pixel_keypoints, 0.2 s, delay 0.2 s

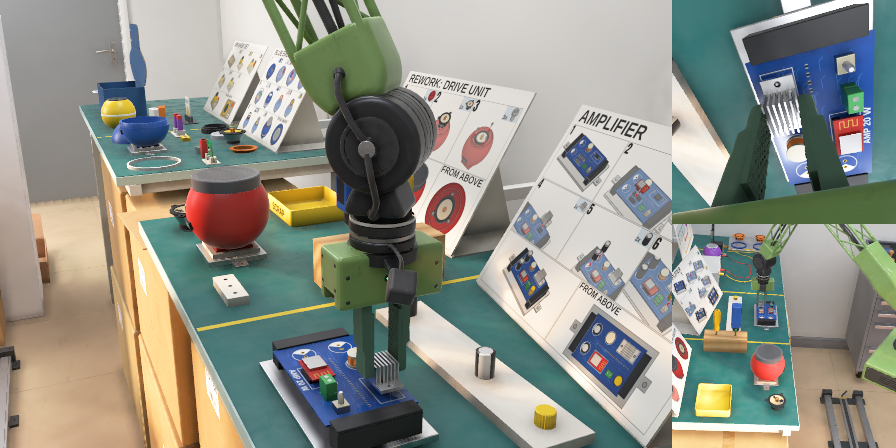R 46 151 710, 1 95 31, -92 13 -37, 25. Base. Camera 1333, -1 -95 -31

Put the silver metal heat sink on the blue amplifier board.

R545565503560722501528734506 B500500500
